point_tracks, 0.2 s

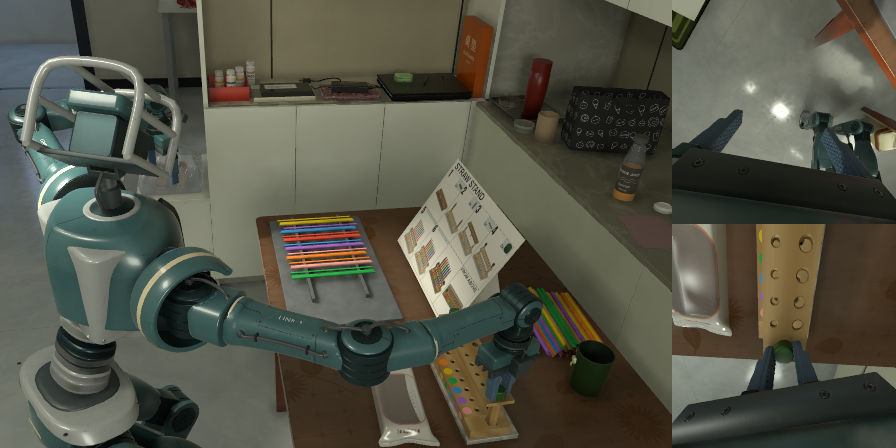R 312 320 1207, -4 85 52, 88 -21 42, 25. L -473 -144 1723, -4 85 52, 67 41 -62, 110. Base. Camera 1766, 4 -85 -52
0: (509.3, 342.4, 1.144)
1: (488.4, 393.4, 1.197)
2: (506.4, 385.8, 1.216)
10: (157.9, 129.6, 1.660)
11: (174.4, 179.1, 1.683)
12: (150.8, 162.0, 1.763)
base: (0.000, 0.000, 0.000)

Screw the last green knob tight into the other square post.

0: (509.3, 342.4, 1.144)
1: (488.8, 391.8, 1.201)
2: (506.1, 387.4, 1.213)
